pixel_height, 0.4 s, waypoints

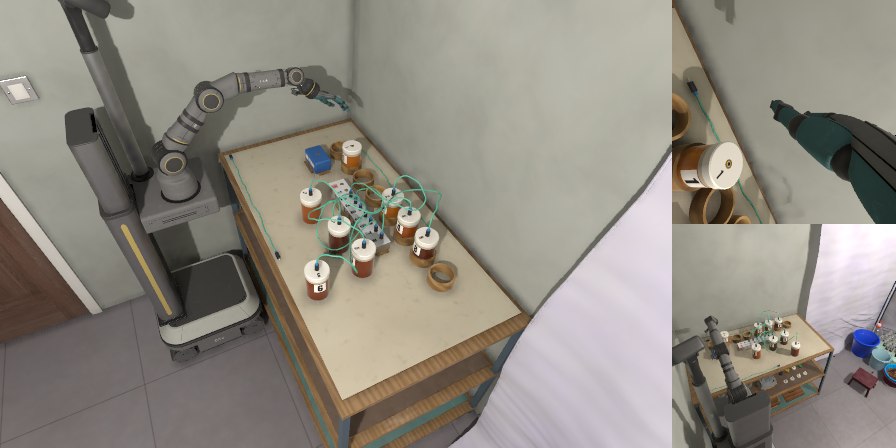R -10 920 1444, 29 90 -33, 86 -9 50, 17, tips 57 74 72, 26 100 98, 5 107 103. Base. Camera 1187, 0 73 68, 100 0 0

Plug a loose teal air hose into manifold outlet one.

R331135172502501500499t500500500i500500500m500500500
